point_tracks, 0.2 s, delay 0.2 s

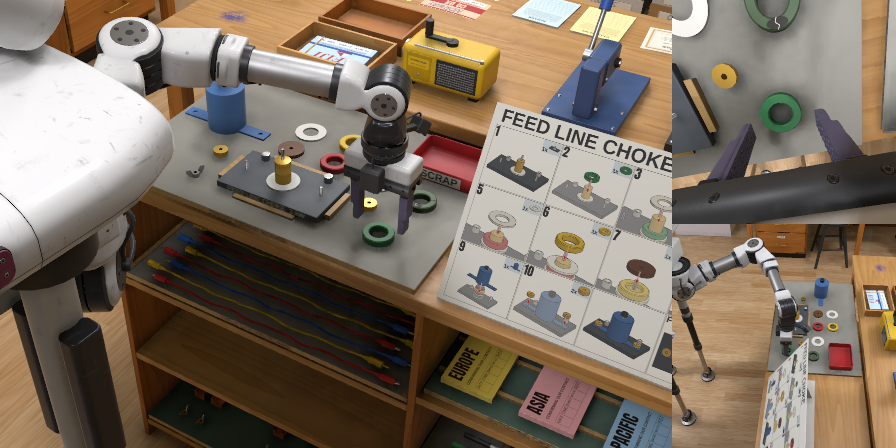R 70 -11 1420, -1 78 63, 86 32 -39, 68. Base. Camera 929, 2 -78 -62
0: (382.9, 152.6, 1.345)
1: (355.1, 207.2, 1.437)
2: (404.7, 225.2, 1.403)
base: (0.000, 0.000, 0.000)

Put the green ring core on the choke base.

0: (382.0, 156.3, 1.352)
1: (354.3, 210.6, 1.444)
2: (403.6, 228.6, 1.410)
